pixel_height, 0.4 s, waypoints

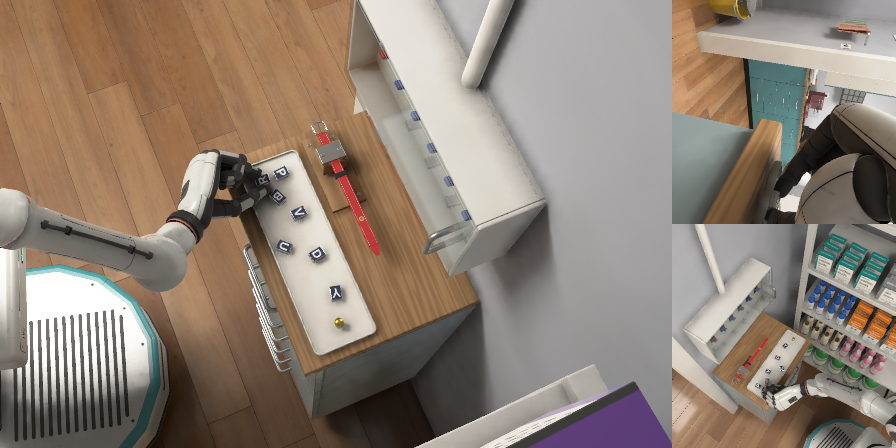R -98 1341 571, 79 51 34, -37 -4 93, 5, tips 21 47 176, 23 84 177, 9 64 89, -15 61 79, -31 60 72. Base. Camera 1361, 4 94 34, 100 -4 0

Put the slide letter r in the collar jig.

R255179026500503500495t502506498i500494498m500500500r500500499l501500500 B500500500
